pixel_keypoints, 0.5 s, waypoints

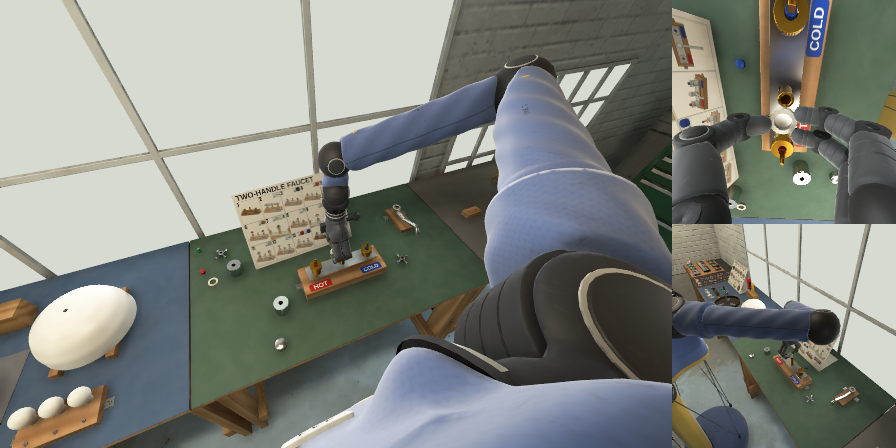R -2 97 896, 0 70 72, 37 66 -65, 24, tips 0 -26 159, 15 21 160, -15 20 161. Base. Camera 846, 0 -70 -71

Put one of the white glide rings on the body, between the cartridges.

R506505512503535506507545516t500505498i500498499m500496499 B500500500
